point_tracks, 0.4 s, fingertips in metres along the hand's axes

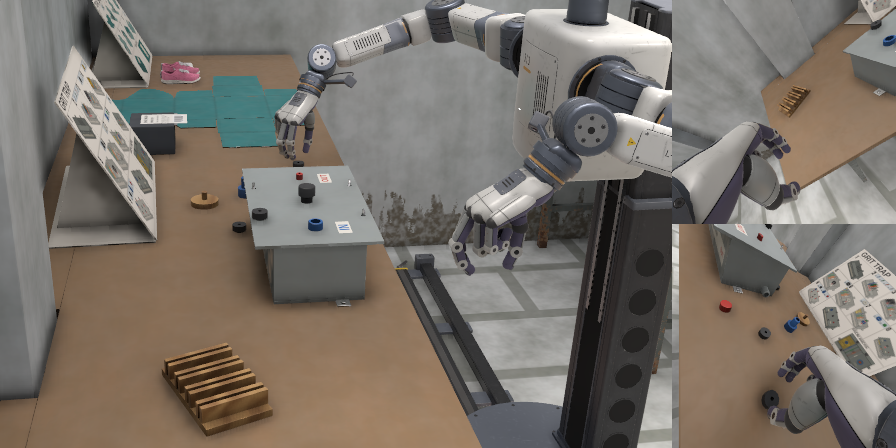R -91 -176 2142, -3 92 40, -61 30 -74, 44, tips 15 18 125, 24 76 125, 6 77 125, -10 40 66, -22 39 60. L 208 51 1224, -3 92 40, 98 -4 17, 42, tips 15 -18 124, 24 -76 126, 7 -75 126, -10 -40 66, -22 -40 59. Base. Camera 752, 3 -92 -40
0: (297.6, 101.0, 2.094)
1: (305.4, 146.5, 2.165)
2: (288.4, 152.9, 2.118)
3 thumb: (0.015, 0.018, 0.125)
4 index: (0.024, 0.076, 0.125)
5 middle: (0.006, 0.077, 0.125)
6 ring: (-0.010, 0.040, 0.066)
7 little: (-0.022, 0.039, 0.060)
10: (495.9, 178.1, 1.176)
11: (508.9, 259.1, 1.229)
12: (465.3, 261.4, 1.219)
13 thumb: (0.015, -0.018, 0.124)
14 index: (0.024, -0.076, 0.126)
15 middle: (0.007, -0.075, 0.126)
16 ring: (-0.010, -0.040, 0.066)
17 little: (-0.022, -0.040, 0.059)
base: (0.000, 0.000, 0.000)

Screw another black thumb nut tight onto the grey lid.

0: (297.8, 104.6, 2.103)
1: (305.4, 149.7, 2.174)
2: (288.8, 156.3, 2.127)
3 thumb: (0.015, 0.017, 0.125)
4 index: (0.024, 0.075, 0.125)
5 middle: (0.006, 0.076, 0.125)
7 little: (-0.021, 0.039, 0.060)
10: (495.8, 178.4, 1.176)
11: (508.8, 259.3, 1.229)
12: (465.3, 261.7, 1.219)
15 middle: (0.007, -0.076, 0.126)
16 ring: (-0.010, -0.040, 0.065)
17 little: (-0.021, -0.040, 0.059)
